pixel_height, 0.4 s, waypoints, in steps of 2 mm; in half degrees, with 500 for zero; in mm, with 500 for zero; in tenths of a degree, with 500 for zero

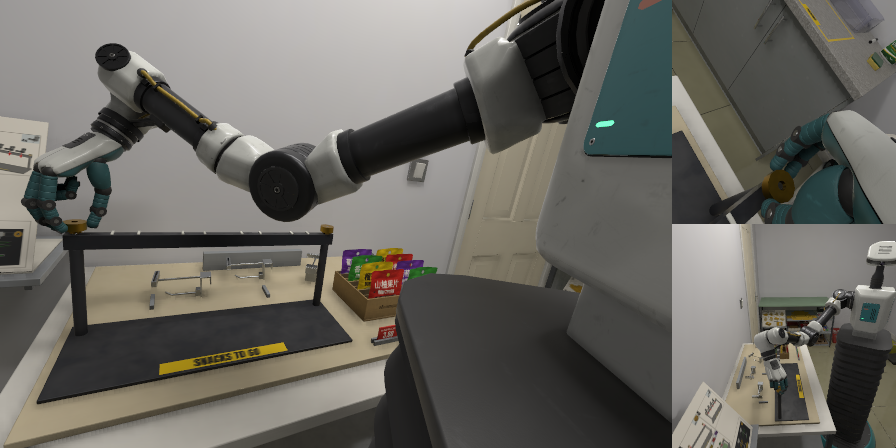R -380 166 460, 0 100 0, -56 0 -83, 26, tips 15 27 125, 24 67 126, 6 69 126, -10 40 66, -22 39 59. Base. Camera 1230, 3 24 97, 99 -14 0

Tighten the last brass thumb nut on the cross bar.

R076220532500497501480t502518494i499490497m499490496r500500497l501500497 B500500500
